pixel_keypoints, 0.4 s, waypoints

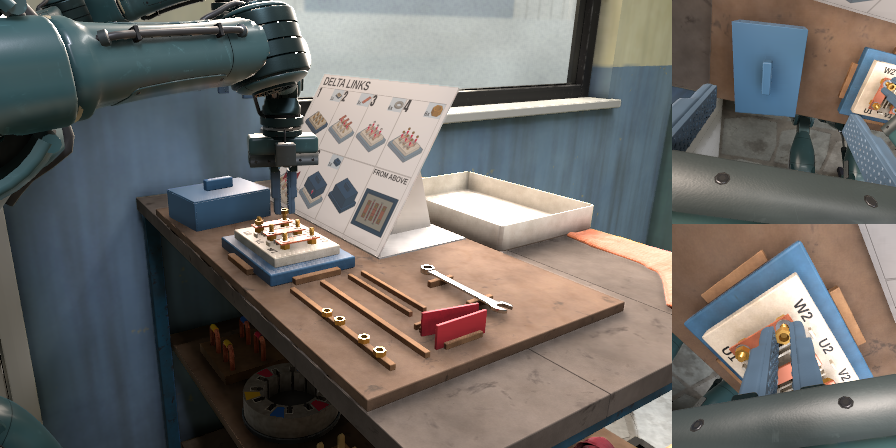R -88 -30 962, 0 95 31, 98 -6 20, 12. L -191 -254 1071, 0 95 31, 53 26 -81, 110. Base. Camera 355, 0 -95 -31

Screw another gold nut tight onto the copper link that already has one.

R445365499439471500455469499 L395198500 B500500500
